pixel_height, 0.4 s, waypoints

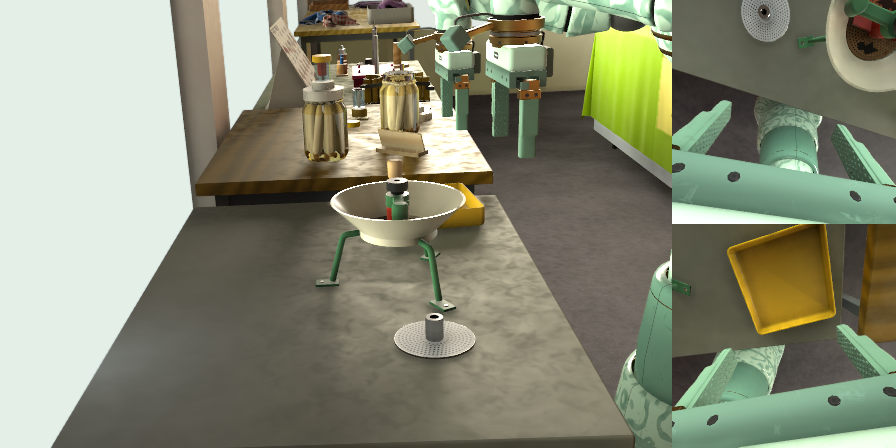R 200 304 1455, 0 100 0, -8 0 100, 110. L 218 246 1033, 0 100 0, -8 0 100, 110. Base. Camera 494, -2 32 95, 100 5 0

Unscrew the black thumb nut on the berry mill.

R453136153 L512137246500500500500 B500500500
